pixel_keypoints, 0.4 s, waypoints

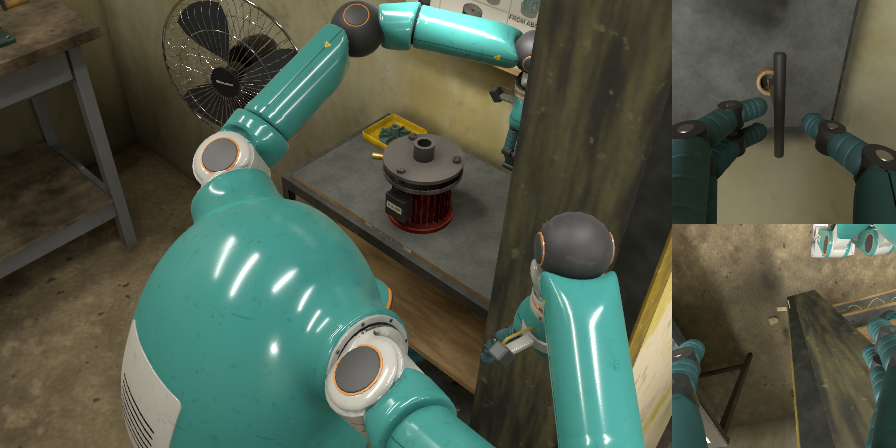R 239 199 856, 3 75 66, -53 -55 64, 126, tips 0 -75 146, 12 74 147, -12 74 147. L 362 -130 1361, 14 66 74, 70 -60 39, 27, tips 0 23 145, 12 -21 147, -12 -21 147. Base. Camera 1024, -3 -75 -66

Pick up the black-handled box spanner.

L694327501697388502681411500t500500500i500500500m500500500 B500500500
